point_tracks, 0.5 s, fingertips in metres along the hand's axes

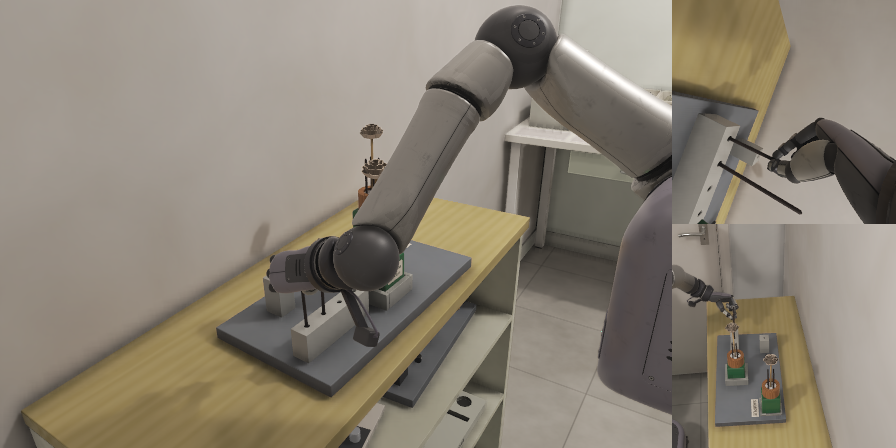R -49 83 768, 9 18 98, -100 2 9, 0, tips 12 31 105, 14 46 106, 5 37 60, -8 34 53. Base. Camera 548, -5 -90 -43
0: (284.3, 274.8, 0.650)
1: (306.8, 282.7, 0.767)
2: (292.5, 282.9, 0.769)
3 thumb: (0.012, 0.031, 0.105)
4 index: (0.014, 0.046, 0.106)
5 middle: (0.005, 0.037, 0.060)
6 ring: (-0.008, 0.034, 0.053)
base: (0.000, 0.000, 0.000)

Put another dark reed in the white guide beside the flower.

0: (282.2, 257.0, 0.640)
1: (305.4, 267.8, 0.756)
2: (290.9, 268.0, 0.758)
3 thumb: (0.013, 0.034, 0.104)
4 index: (0.015, 0.043, 0.105)
5 middle: (0.005, 0.037, 0.059)
